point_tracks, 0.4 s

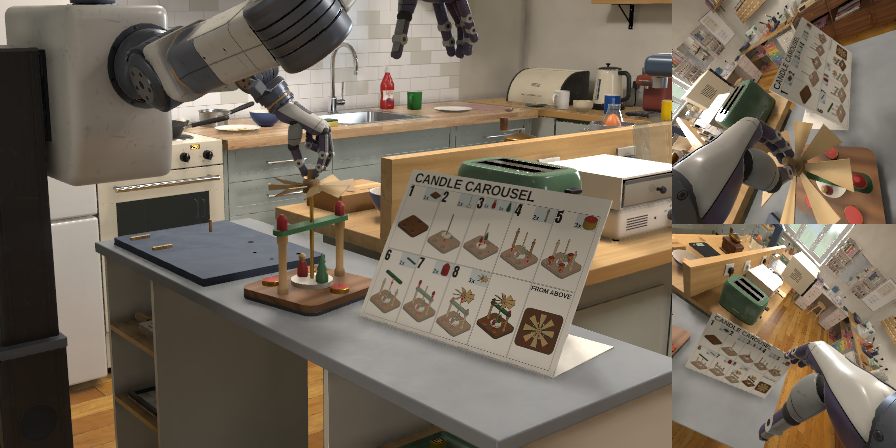R 137 -263 1372, 0 97 23, 80 -14 59, 96, tips 15 -12 123, 21 106 124, 4 106 125, -13 107 122, -28 104 102. L -49 -107 1796, 3 97 23, -100 1 9, 7, tips 15 -34 124, 24 -56 125, 6 -55 125, -10 -43 56, -22 -42 51. Base. Camera 563, 0 -97 -23
0: (427.3, -33.6, 1.344)
1: (396.4, 49.9, 1.338)
2: (453.2, 47.9, 1.406)
3: (0.015, -0.012, 0.123)
4: (0.021, 0.106, 0.124)
5: (0.004, 0.106, 0.125)
6: (-0.013, 0.107, 0.122)
7: (-0.028, 0.104, 0.102)
10: (307.9, 107.9, 1.768)
11: (303.7, 168.8, 1.797)
12: (317.1, 168.6, 1.794)
13: (0.015, -0.034, 0.124)
14: (0.024, -0.056, 0.125)
15: (0.006, -0.055, 0.125)
16: (-0.010, -0.043, 0.056)
17: (-0.022, -0.042, 0.051)
base: (0.000, 0.000, 0.000)

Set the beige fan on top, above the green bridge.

0: (427.3, -33.7, 1.344)
1: (396.4, 49.8, 1.337)
2: (453.2, 47.8, 1.406)
10: (308.1, 115.3, 1.770)
11: (305.6, 176.0, 1.799)
12: (315.6, 175.8, 1.797)
13: (0.015, -0.049, 0.119)
14: (0.022, -0.047, 0.122)
15: (0.006, -0.047, 0.121)
17: (-0.022, -0.042, 0.050)
